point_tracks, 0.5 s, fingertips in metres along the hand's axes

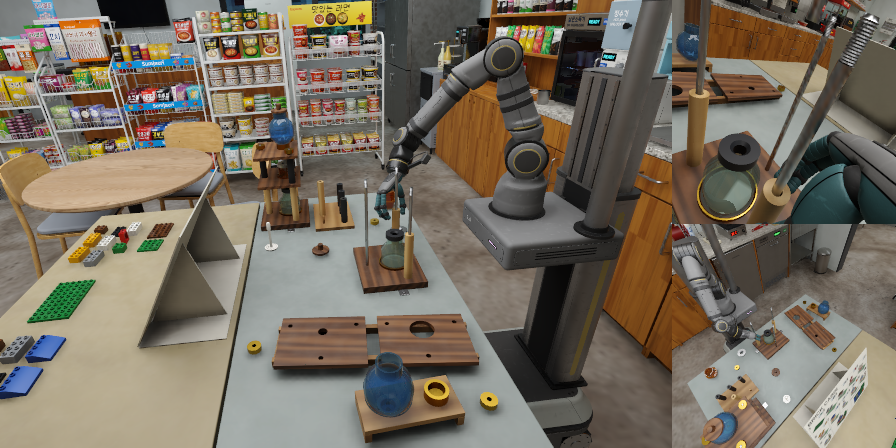R 163 -29 1094, 25 96 11, -87 28 -41, 38, tips 13 14 105, 17 64 105, 3 65 105. Base. Camera 615, -5 -89 -46
0: (383.3, 170.2, 1.081)
1: (402.1, 209.6, 1.105)
2: (385.1, 215.2, 1.082)
3 thumb: (0.013, 0.014, 0.105)
4 index: (0.017, 0.064, 0.105)
5 middle: (0.003, 0.065, 0.105)
base: (0.000, 0.000, 0.000)

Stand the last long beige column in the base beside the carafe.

0: (367.8, 153.7, 1.121)
1: (385.0, 193.4, 1.135)
2: (366.5, 197.1, 1.120)
5 middle: (0.003, 0.064, 0.105)
